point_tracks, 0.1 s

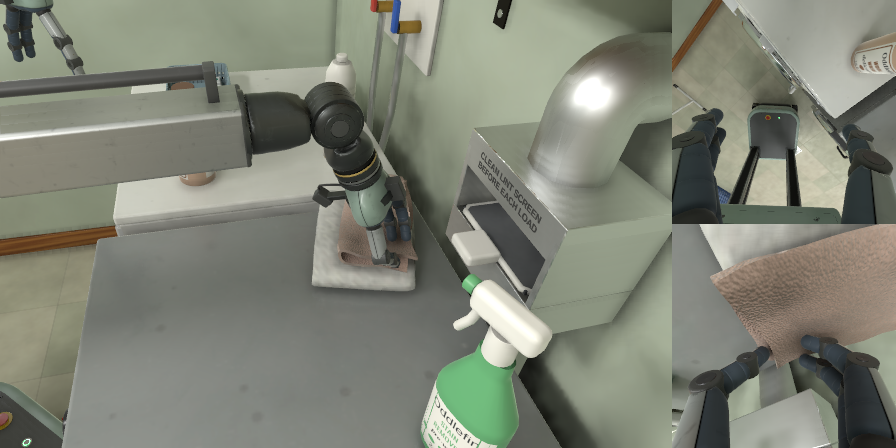R 89 34 715, 38 65 66, 22 -75 62, 33, tips 0 -24 144, 12 26 146, -12 24 146. L -491 -279 822, -4 76 65, 86 36 -36, 126, tips 0 75 145, 12 -74 147, -12 -74 147. Camera 563, 5 -76 -65
0: (367.6, 189.4, 0.636)
1: (392.0, 259.7, 0.698)
2: (396.9, 232.1, 0.731)
3: (0.000, -0.024, 0.144)
4: (0.012, 0.026, 0.146)
5: (-0.012, 0.024, 0.146)
10: (22.5, -15.6, 0.744)
11: (77.2, 70.6, 0.796)
12: (22.4, 50.4, 0.849)
13: (0.000, 0.075, 0.145)
14: (0.012, -0.074, 0.147)
15: (-0.012, -0.074, 0.147)

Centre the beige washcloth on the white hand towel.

0: (367.0, 186.7, 0.640)
1: (391.7, 254.4, 0.705)
2: (396.5, 233.0, 0.730)
3: (0.000, -0.019, 0.143)
4: (0.012, 0.019, 0.145)
5: (-0.012, 0.019, 0.145)
10: (22.5, -15.6, 0.744)
11: (77.3, 70.6, 0.796)
12: (22.4, 50.4, 0.849)
